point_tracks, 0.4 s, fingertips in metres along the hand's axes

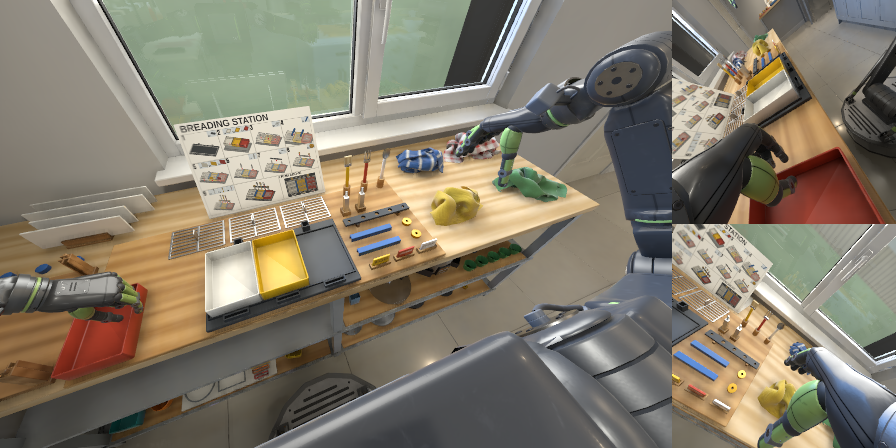R 311 -126 481, 0 67 75, -35 -70 62, 96, tips 15 -12 123, 21 106 124, 4 106 125, -13 107 122, -28 104 102. L -468 201 502, 1 66 75, -87 37 -32, 11, tips 15 -28 124, 15 -66 125, 6 -43 74, -10 -40 66, -22 -40 59. Base. Camera 1369, 0 -66 -75
0: (513.4, 104.9, 0.391)
1: (502.1, 179.8, 0.444)
2: (461.2, 150.6, 0.517)
3 thumb: (0.015, -0.012, 0.123)
4 index: (0.021, 0.106, 0.124)
5 middle: (0.004, 0.106, 0.125)
6 ring: (-0.013, 0.107, 0.122)
7 little: (-0.028, 0.104, 0.102)
10: (80.1, 288.8, 0.412)
11: (117.8, 316.0, 0.497)
12: (134.1, 309.1, 0.507)
13 thumb: (0.015, -0.028, 0.124)
14 index: (0.015, -0.066, 0.125)
15 middle: (0.006, -0.043, 0.074)
16 ring: (-0.010, -0.040, 0.066)
17 little: (-0.022, -0.040, 0.059)
base: (0.000, 0.000, 0.000)

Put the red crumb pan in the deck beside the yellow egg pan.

0: (513.4, 104.9, 0.391)
1: (502.1, 179.8, 0.444)
2: (461.2, 150.7, 0.517)
10: (88.3, 292.6, 0.426)
11: (123.9, 318.3, 0.511)
12: (139.2, 311.7, 0.521)
13 thumb: (0.015, -0.029, 0.124)
14 index: (0.014, -0.065, 0.125)
17 little: (-0.021, -0.040, 0.059)
